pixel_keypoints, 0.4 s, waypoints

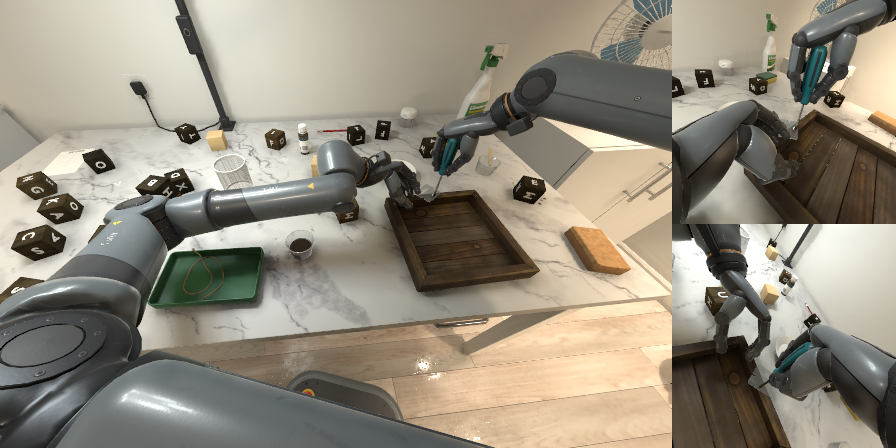R 258 -135 526, 2 66 75, -68 -54 49, 1, tips 25 35 123, 25 61 126, 6 45 119, -14 43 56. L 183 -67 551, 66 67 34, -43 71 -57, 34, tips 17 -22 124, 26 -72 125, 6 -72 124, -15 -73 121. Base. Head 13 50. Camera 441, 0 -65 -76

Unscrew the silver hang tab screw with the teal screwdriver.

R628336516610413524604412504t498514495i498485494m500500500r500500500 L543408520569475511574452520t500501500i500500500r500497501 B500500500
